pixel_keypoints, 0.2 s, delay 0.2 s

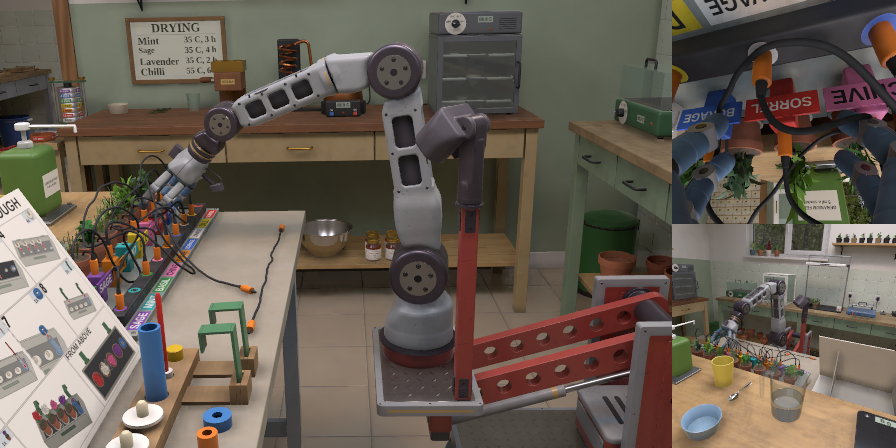R -396 -50 1539, -64 68 36, -22 29 -93, 87, tips 19 -52 147, 18 50 147, -18 52 147, -18 -52 147. Base. Camera 1295, -2 -95 -30

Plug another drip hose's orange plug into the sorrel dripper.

R356408498338454500316473496t500501500i500501500m500501500r500499500 B500500500
